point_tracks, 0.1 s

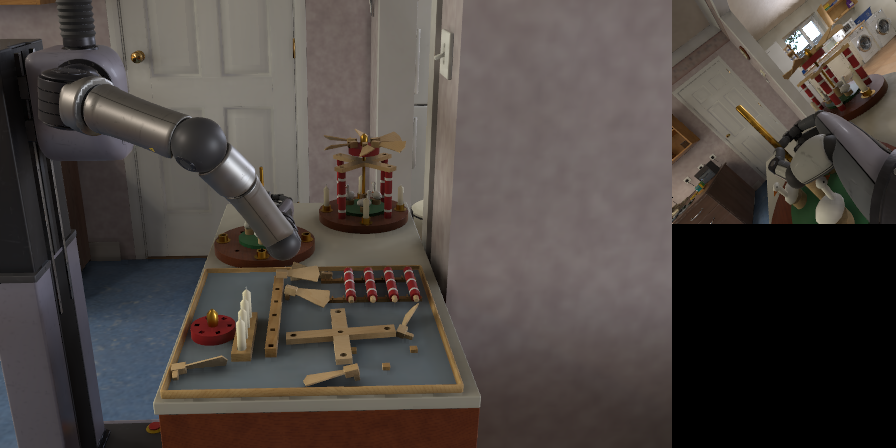R -164 -56 1512, -73 -31 62, 69 -28 67, 0, tips 15 31 90, 16 45 92, 5 38 52, -8 37 47. Base. Camera 598, -1 -94 -35
0: (298.2, 213.9, 1.438)
1: (257.1, 198.8, 1.506)
2: (263.9, 196.6, 1.519)
3: (0.015, 0.031, 0.090)
4: (0.016, 0.045, 0.092)
5: (0.005, 0.038, 0.052)
6: (-0.008, 0.037, 0.047)
base: (0.000, 0.000, 0.000)

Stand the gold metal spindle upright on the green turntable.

0: (298.3, 217.2, 1.441)
1: (257.2, 202.0, 1.508)
2: (264.2, 199.7, 1.522)
3: (0.016, 0.045, 0.083)
4: (0.019, 0.030, 0.080)
